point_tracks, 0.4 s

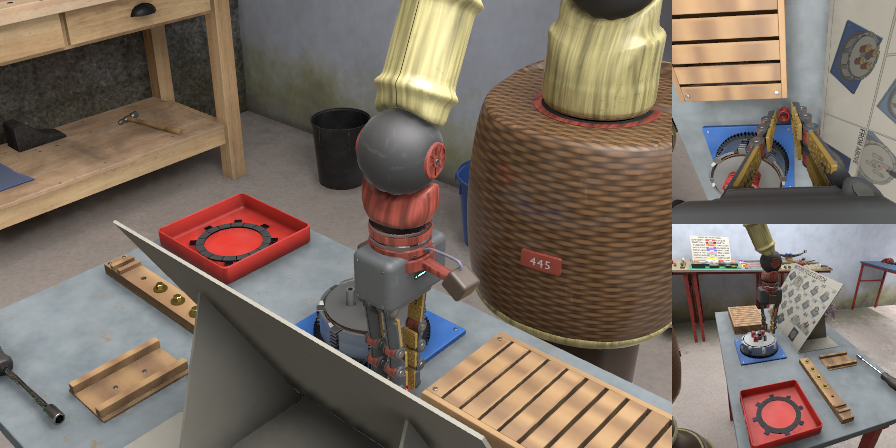R 72 173 886, 4 87 49, -70 37 -60, 24. Camera 620, -3 -87 -49
0: (399.5, 288.4, 0.828)
1: (412.3, 368.2, 0.900)
2: (386.6, 387.4, 0.873)

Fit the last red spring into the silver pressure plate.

0: (399.9, 288.0, 0.828)
1: (409.3, 370.4, 0.896)
2: (390.7, 384.4, 0.877)
